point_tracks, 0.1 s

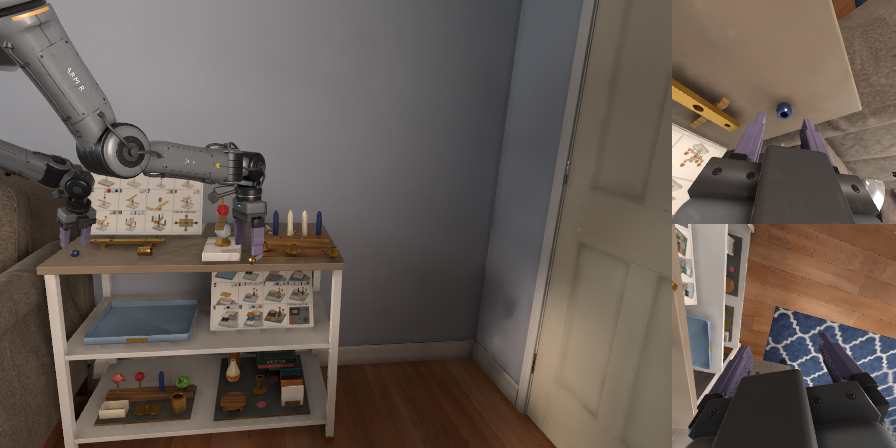R -230 55 1160, -5 97 24, 59 22 -78, 94. L -832 58 1407, -33 85 42, -57 18 -80, 51. Base. Camera 1225, 5 -97 -24
0: (247.4, 199.1, 1.131)
1: (238.4, 238.6, 1.204)
2: (257.2, 249.9, 1.116)
10: (76.7, 208.9, 1.357)
11: (61.8, 243.7, 1.379)
12: (85.0, 239.0, 1.435)
base: (0.000, 0.000, 0.000)

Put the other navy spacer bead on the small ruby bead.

0: (247.4, 199.0, 1.131)
1: (238.4, 238.4, 1.204)
2: (257.2, 249.7, 1.116)
10: (76.5, 214.5, 1.365)
11: (61.8, 249.0, 1.387)
12: (84.7, 244.2, 1.444)
